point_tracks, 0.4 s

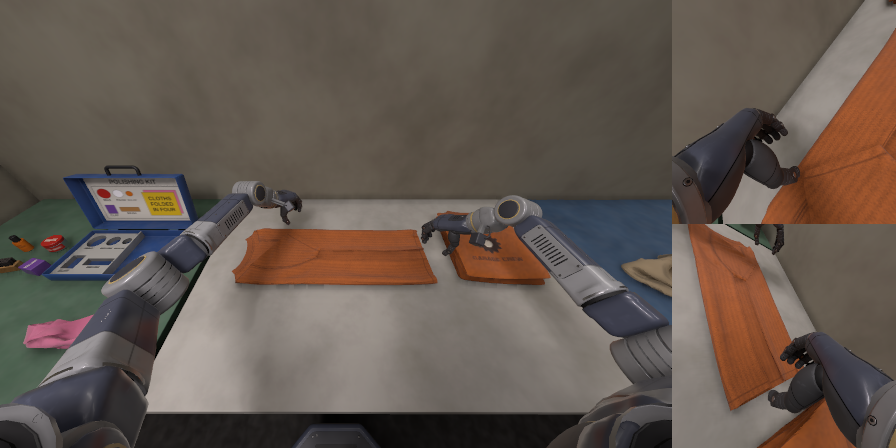R 309 67 695, -3 70 71, -68 -53 50, 52, tips 15 14 124, 21 80 125, 4 83 125, -13 82 122, -27 84 109. L -160 -32 827, 6 62 78, -43 72 -54, 54, tips 15 -14 124, 21 -82 125, 4 -83 125, -13 -83 122, -27 -85 109. Base. Head 0 42. Camera 1449, 0 -74 -67
0: (449.9, 216.6, 0.609)
1: (445.6, 251.5, 0.677)
2: (424.4, 237.9, 0.713)
3: (0.015, 0.014, 0.124)
4: (0.021, 0.080, 0.125)
5: (0.004, 0.083, 0.125)
6: (-0.013, 0.082, 0.122)
7: (-0.027, 0.084, 0.109)
10: (284.1, 190.3, 0.733)
11: (286.2, 221.4, 0.807)
12: (297.0, 207.4, 0.846)
13: (0.015, -0.014, 0.124)
14: (0.021, -0.082, 0.125)
15: (0.004, -0.083, 0.125)
16: (-0.013, -0.083, 0.122)
17: (-0.027, -0.085, 0.109)
base: (0.000, 0.000, 0.000)
head: (-0.001, 0.734)

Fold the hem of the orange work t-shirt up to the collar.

0: (450.0, 219.4, 0.606)
1: (446.1, 252.7, 0.677)
2: (424.1, 242.9, 0.703)
3: (0.015, 0.015, 0.124)
4: (0.021, 0.079, 0.125)
5: (0.004, 0.078, 0.125)
6: (-0.013, 0.080, 0.122)
7: (-0.027, 0.082, 0.109)
10: (288.8, 191.1, 0.712)
11: (289.0, 222.8, 0.784)
12: (302.5, 211.4, 0.818)
13: (0.015, -0.015, 0.124)
14: (0.021, -0.079, 0.125)
15: (0.004, -0.079, 0.125)
16: (-0.013, -0.079, 0.122)
17: (-0.027, -0.082, 0.109)
